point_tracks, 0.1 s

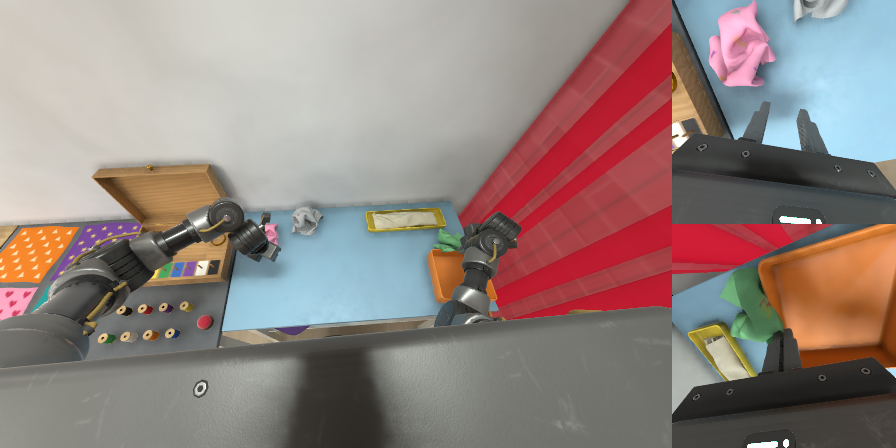R 463 96 822, 0 40 92, -1 92 -40, 2. L -233 99 779, -2 31 95, 90 42 -12, 39. Base. Head -5 57. Camera 838, 0 -54 -84
0: (480.5, 237.9, 0.712)
1: (460.5, 246.1, 0.826)
2: (461.8, 252.0, 0.817)
10: (257.4, 243.6, 0.665)
11: (275.3, 255.2, 0.776)
12: (260.7, 247.8, 0.783)
base: (0.000, 0.000, 0.000)
head: (-0.086, 0.995)

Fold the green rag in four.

0: (481.8, 241.9, 0.706)
1: (461.4, 249.2, 0.821)
2: (462.8, 255.6, 0.811)
base: (0.000, 0.000, 0.001)
head: (-0.083, 0.996)
